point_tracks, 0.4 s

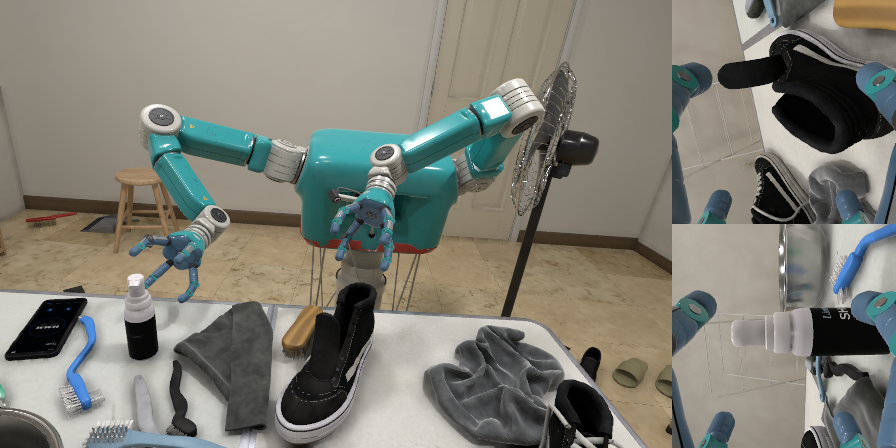R -322 93 748, -16 43 -89, 63 74 24, 104, tips 0 -59 123, 58 0 123, 0 58 123, -58 0 123. L 45 43 747, -32 78 -54, -60 28 75, 111, tips 0 62 123, 62 0 123, 0 -62 124, -61 0 123. Camera 512, 9 -92 -38
0: (189.9, 243.0, 0.855)
1: (133.4, 249.6, 0.733)
2: (183.1, 297.4, 0.763)
3: (0.000, -0.059, 0.123)
4: (0.058, 0.000, 0.123)
5: (0.000, 0.058, 0.123)
6: (-0.058, 0.000, 0.123)
10: (376.9, 197.7, 0.812)
11: (338.1, 254.6, 0.796)
12: (384.4, 237.7, 0.698)
13: (0.000, 0.062, 0.123)
14: (0.062, 0.000, 0.123)
15: (0.000, -0.062, 0.124)
16: (-0.061, 0.000, 0.123)

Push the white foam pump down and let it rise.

0: (187.3, 245.5, 0.860)
1: (130.7, 251.0, 0.738)
2: (180.3, 299.0, 0.766)
4: (0.059, 0.000, 0.123)
6: (-0.059, 0.000, 0.123)
10: (377.0, 197.5, 0.812)
11: (338.1, 254.5, 0.796)
12: (384.7, 237.5, 0.697)
15: (0.000, -0.063, 0.123)
16: (-0.062, 0.000, 0.123)
